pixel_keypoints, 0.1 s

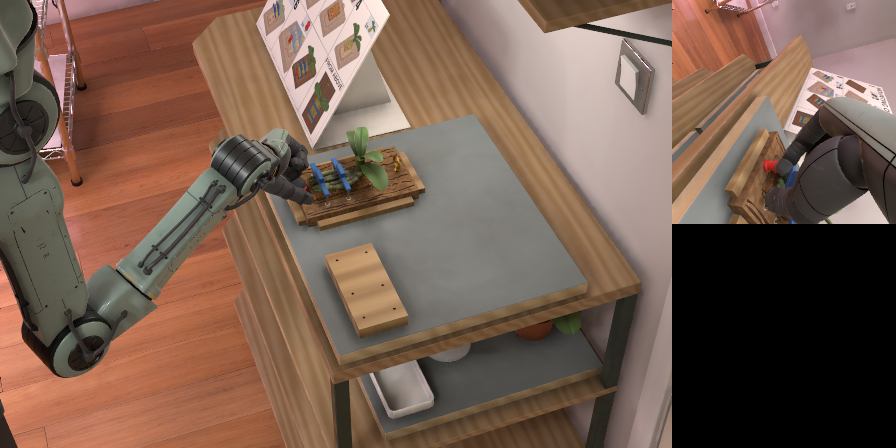R -58 -59 1876, 58 43 69, -31 -67 67, 9, tips 19 36 149, 21 75 150, 8 52 89, -13 49 80. Base. Camera 1372, -4 -70 -71

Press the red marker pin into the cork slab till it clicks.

R421396501468456500462437502t500497500i499506500m500499500r500500500 B500500500
